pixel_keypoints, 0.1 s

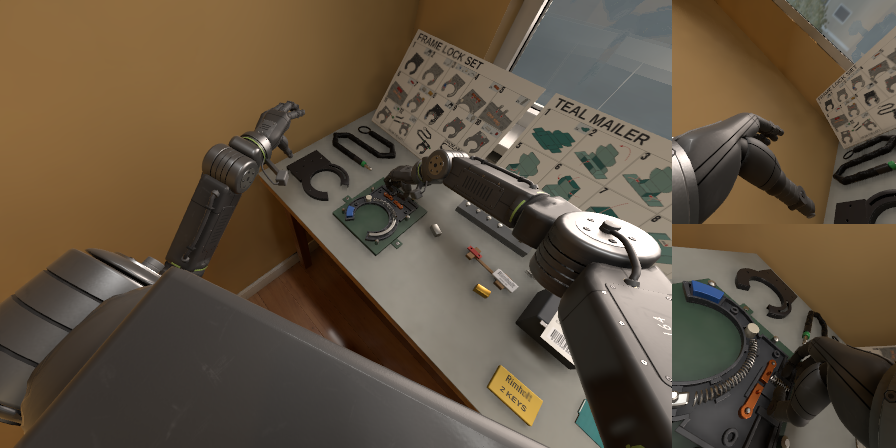R 174 -90 724, 0 54 84, -64 -65 41, 9, tips 15 23 90, 16 51 91, 5 38 55, -8 35 48, -18 35 44. L -96 -210 569, 28 -16 95, -28 93 24, 81, tips 13 10 103, 18 -89 104, 3 -90 105, -11 -90 102, -24 -88 86. Base. Camera 1365, 0 -54 -84

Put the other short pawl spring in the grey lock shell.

R570397467562449474557442469t500502500i500502500m500499505r500499503l500499503 L430346500t500500500 B500500500
